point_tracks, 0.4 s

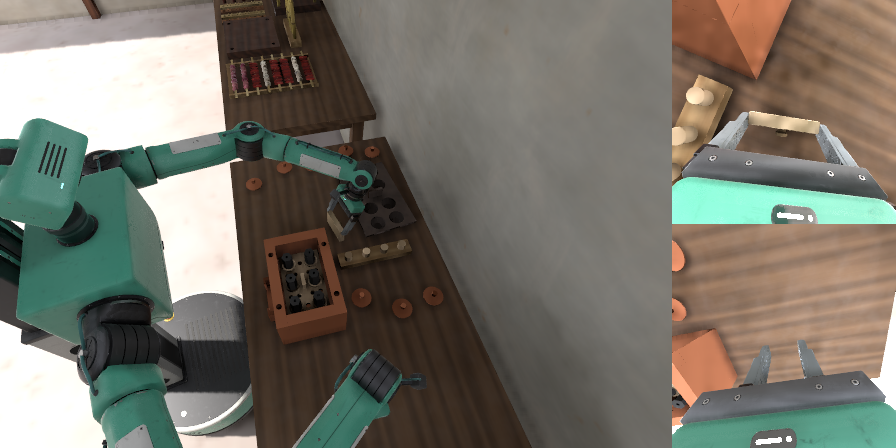R 68 384 781, 0 56 83, 22 81 -54, 40. L 6 -13 1202, -39 67 64, -45 -74 50, 99. Base. Camera 1788, 0 -56 -83
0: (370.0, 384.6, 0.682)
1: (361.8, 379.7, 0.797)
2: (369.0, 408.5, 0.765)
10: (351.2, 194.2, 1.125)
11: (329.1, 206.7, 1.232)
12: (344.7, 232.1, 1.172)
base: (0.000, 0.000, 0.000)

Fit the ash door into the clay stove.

0: (370.0, 384.4, 0.682)
1: (361.8, 379.7, 0.798)
2: (369.1, 408.4, 0.765)
10: (351.0, 191.1, 1.111)
11: (329.3, 205.6, 1.213)
12: (343.8, 228.2, 1.160)
